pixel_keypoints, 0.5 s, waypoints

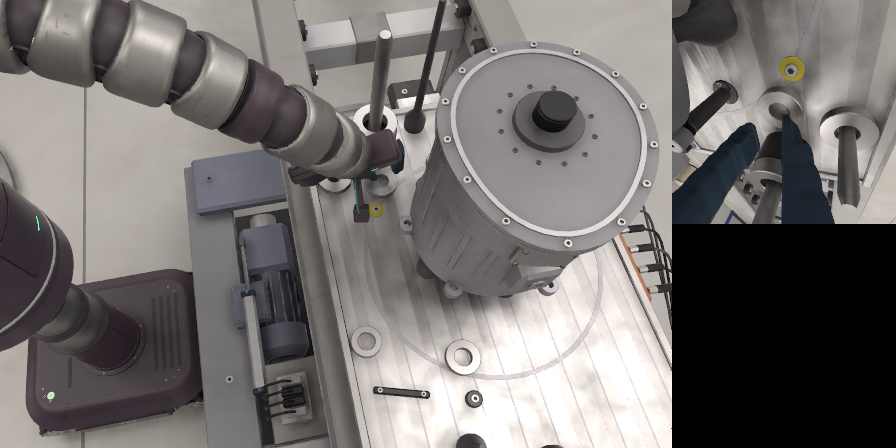R 74 -104 999, 26 2 97, -92 31 24, 33. Camera 906, 0 -42 -91

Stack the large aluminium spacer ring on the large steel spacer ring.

R527393494551416499512412497
